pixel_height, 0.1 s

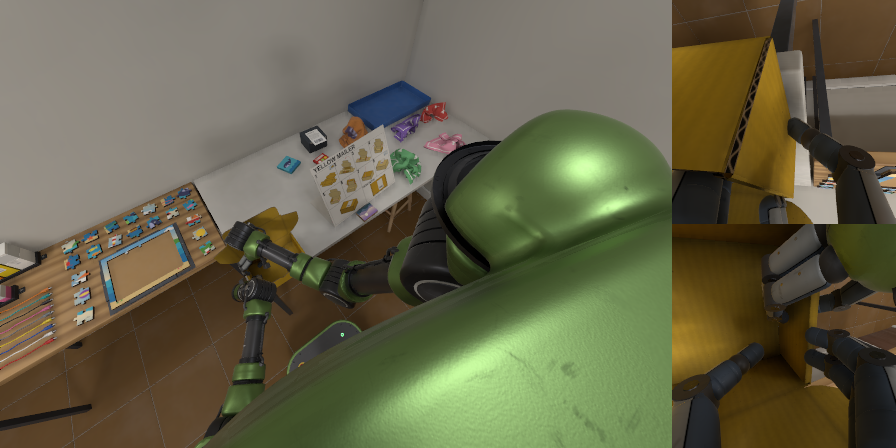R -322 849 303, -36 90 -26, -68 -44 -59, 37, tips 0 -28 145, 12 28 146, -12 26 147. L -335 901 261, -16 85 50, -93 4 -37, 4, tips 0 10 144, 12 -14 146, -12 -9 144. Base. Camera 926, 0 86 51, 100 0 0

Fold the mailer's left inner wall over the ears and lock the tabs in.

R256268055506502492485t500500500i500477496m500484497 L251281025500500500496t500484493i500507498m500521487 B500500500
